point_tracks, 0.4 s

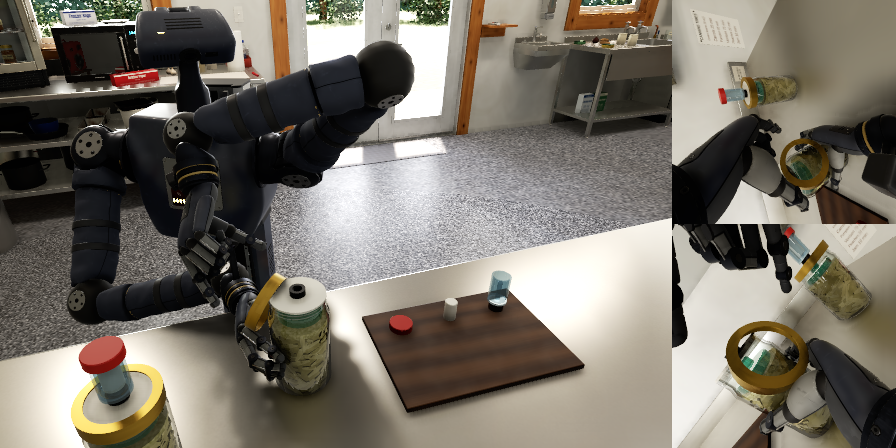R -65 175 687, 93 17 -34, -38 45 -81, 96, tips 15 -12 123, 21 106 124, 4 106 125, -12 107 122, -28 103 103. L -151 72 663, 69 69 22, 47 -65 60, 72, tips 16 13 123, 16 -106 124, 6 -43 74, -10 -40 66, -21 -39 60. Camera 568, -2 -88 -48
0: (230.0, 315.2, 0.728)
1: (309.6, 310.9, 0.734)
2: (276.3, 359.1, 0.640)
3: (0.015, -0.012, 0.123)
4: (0.021, 0.106, 0.124)
5: (0.004, 0.106, 0.125)
6: (-0.012, 0.107, 0.122)
7: (-0.028, 0.103, 0.103)
10: (175.7, 215.5, 0.637)
11: (253.7, 249.1, 0.691)
12: (217.3, 292.7, 0.636)
13: (0.016, 0.013, 0.123)
14: (0.016, -0.106, 0.124)
15: (0.006, -0.043, 0.074)
16: (-0.010, -0.040, 0.066)
17: (-0.021, -0.039, 0.060)

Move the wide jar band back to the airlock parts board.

0: (229.9, 314.7, 0.728)
1: (309.5, 310.4, 0.735)
2: (276.2, 358.4, 0.641)
3: (0.015, -0.012, 0.124)
4: (0.021, 0.105, 0.124)
7: (-0.028, 0.104, 0.102)
10: (180.2, 222.1, 0.646)
11: (258.0, 254.6, 0.695)
12: (221.0, 298.4, 0.643)
17: (-0.022, -0.039, 0.059)
